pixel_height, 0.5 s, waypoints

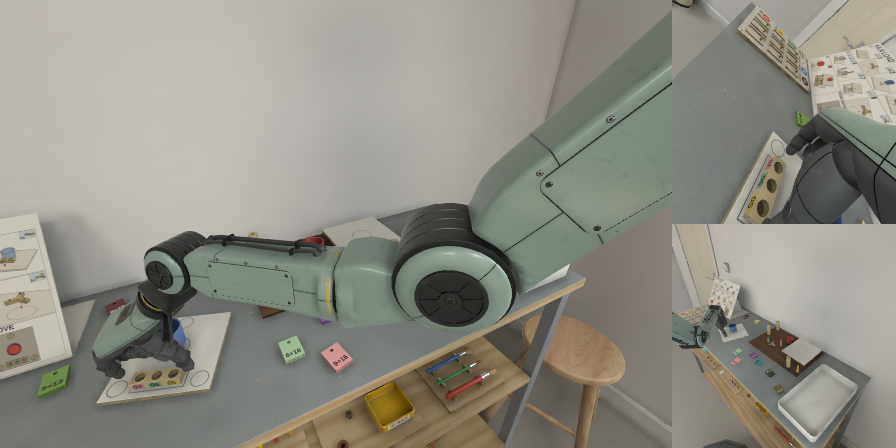R -347 454 353, -2 98 20, -99 0 -10, 68, tips 20 -3 149, 20 115 150, 8 53 88, -13 49 78. Base. Camera 500, -2 46 89, 100 5 0

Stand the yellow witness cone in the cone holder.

R143350089499499499499t500500500i500501500m500500501r500500500
